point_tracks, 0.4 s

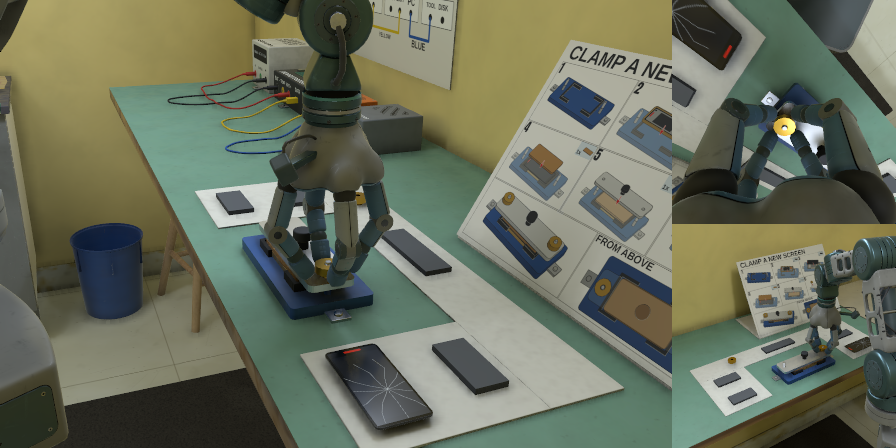R -8 41 763, -2 92 39, -32 -38 87, 33, tips 0 -26 157, 26 0 157, 0 26 157, -26 0 157. Base. Camera 387, 2 -92 -39
0: (329.8, 155.8, 0.716)
1: (335.5, 270.4, 0.740)
2: (320.8, 250.1, 0.786)
3: (0.000, -0.026, 0.157)
4: (0.026, 0.000, 0.157)
5: (0.000, 0.026, 0.157)
6: (-0.026, 0.000, 0.157)
base: (0.000, 0.000, 0.000)

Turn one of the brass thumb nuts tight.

0: (328.6, 155.7, 0.716)
1: (350.3, 263.3, 0.756)
2: (304.5, 256.7, 0.769)
3: (0.000, -0.025, 0.157)
4: (0.025, 0.000, 0.157)
6: (-0.025, 0.000, 0.157)
